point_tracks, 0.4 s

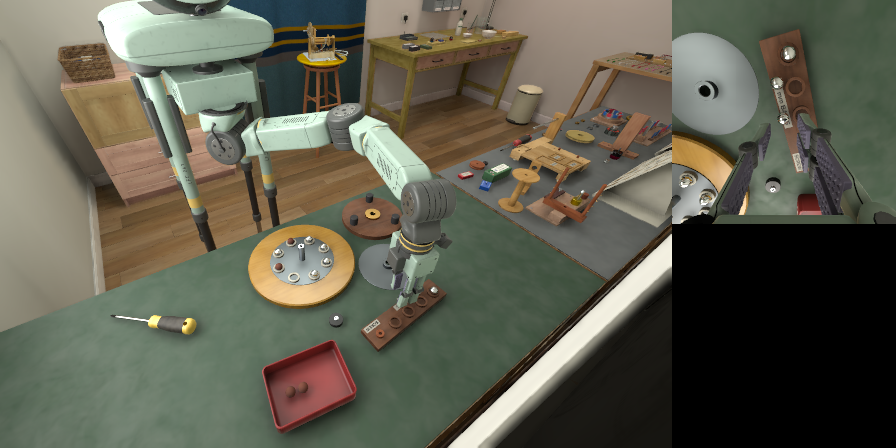R 145 145 666, -2 75 67, 39 62 -68, 34. Base. Camera 619, 2 -74 -67
0: (411.8, 251.6, 0.587)
1: (394.8, 279.8, 0.685)
2: (408.0, 298.5, 0.648)
base: (0.000, 0.000, 0.000)

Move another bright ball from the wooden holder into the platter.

0: (412.7, 252.0, 0.592)
1: (395.9, 279.7, 0.691)
2: (409.0, 298.3, 0.654)
